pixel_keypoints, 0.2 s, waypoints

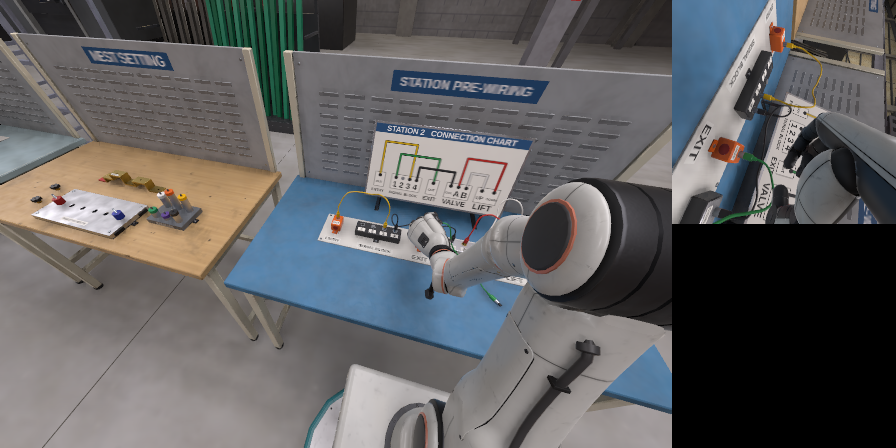R 352 28 842, 66 -16 74, -67 -57 47, 15, tips 24 41 155, 24 92 156, 9 62 105, -14 57 93, -30 55 85. Base. Camera 780, 0 -69 -72

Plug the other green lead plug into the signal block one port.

R588524493606518494594507498t500500500i500500500m500500500r500500500l500501499 B500500500
